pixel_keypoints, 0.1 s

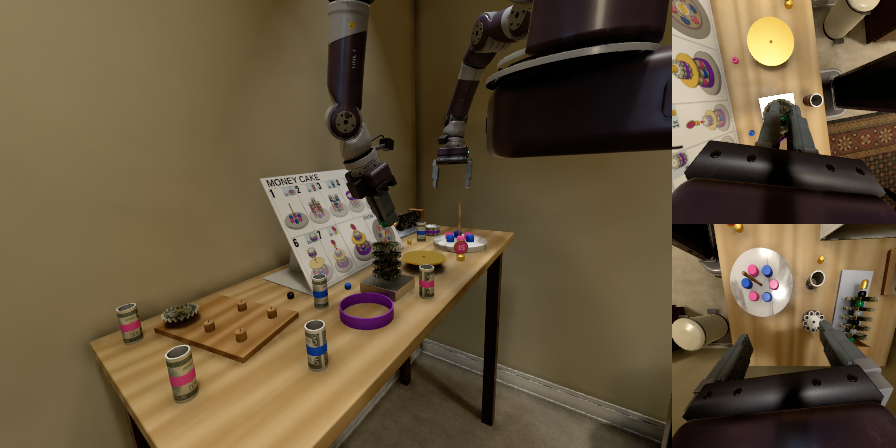R 393 -136 1022, -6 100 1, -85 -6 52, 94. L 111 -13 647, 44 80 40, 51 14 -85, 15. Base. Camera 1097, -7 -98 -21

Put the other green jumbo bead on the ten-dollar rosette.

R615387500 L529431506554504510546501501 B500500500
